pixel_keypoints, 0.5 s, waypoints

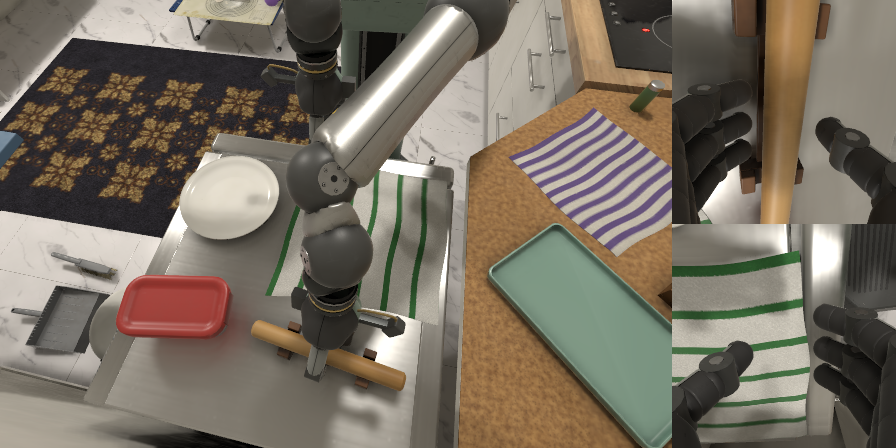R -22 -164 667, 3 49 87, 19 -86 47, 40, tips 0 -30 145, 23 28 146, 0 28 146, -23 28 146. L -14 193 548, -6 70 71, -33 66 -68, 42, tips 0 31 145, 23 -29 147, 0 -29 147, -23 -29 147. Camera 1465, -2 -48 -88

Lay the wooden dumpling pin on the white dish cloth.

R482288500483388498490349502t500500500i500500500m500500500r500500500 L493629513482719508496662514t500500500i500500499m500500499r500500499
